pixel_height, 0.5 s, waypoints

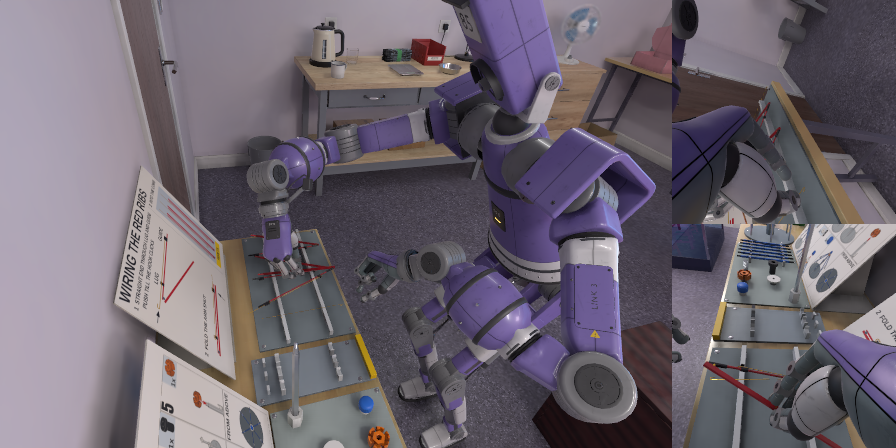R -47 626 658, 36 93 11, -11 16 -98, 0, tips 15 38 124, 24 53 126, 6 54 125, -10 43 56. L 103 642 610, -54 83 -16, 29 0 -96, 5, tips 15 -33 124, 16 -61 125, 6 -44 74, -10 -40 66. Base. Camera 710, 4 60 80, 100 -7 0

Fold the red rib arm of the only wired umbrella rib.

R295277056490500533499t501511496i498495498m500496498r500500500 L362291068500500500501t500500500i500500500m500500500r500500500
